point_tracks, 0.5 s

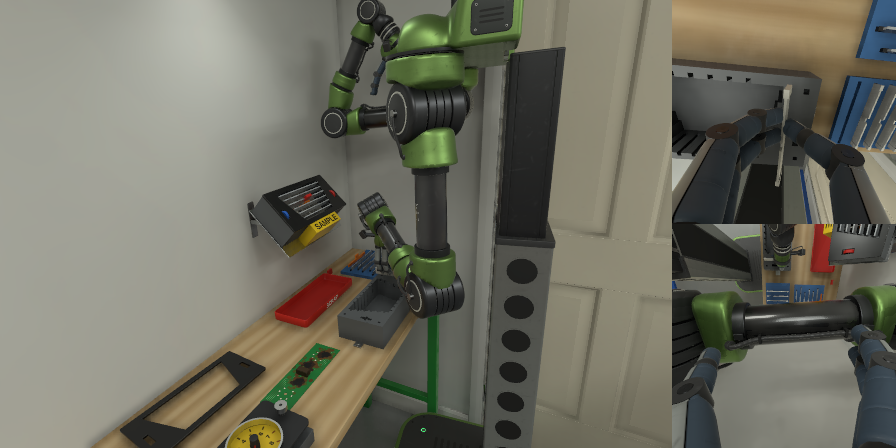R 190 -428 1145, 8 95 30, -92 -5 40, 126, tips 0 -75 146, 12 74 147, -12 74 147. L 164 145 1181, 9 95 30, 50 -31 81, 0, tips 0 7 144, 12 -7 146, -12 -7 146. Base. Camera 1471, -7 -95 -31
0: (394.2, 45.4, 1.108)
1: (418.5, 84.9, 1.116)
2: (373.0, 89.3, 1.174)
3: (0.000, -0.075, 0.146)
4: (0.012, 0.074, 0.147)
5: (-0.012, 0.074, 0.147)
10: (383.7, 232.8, 1.144)
11: (386.7, 266.2, 1.189)
12: (384.3, 268.7, 1.172)
13: (0.000, 0.007, 0.144)
14: (0.012, -0.007, 0.146)
15: (-0.012, -0.007, 0.146)
base: (0.000, 0.000, 0.000)

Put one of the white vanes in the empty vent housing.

0: (394.2, 45.4, 1.108)
1: (418.6, 84.9, 1.115)
2: (373.1, 89.3, 1.174)
10: (364.6, 248.6, 1.037)
11: (369.3, 285.2, 1.079)
12: (366.4, 288.1, 1.063)
13: (0.000, -0.008, 0.137)
14: (0.012, 0.004, 0.141)
15: (-0.012, 0.004, 0.141)
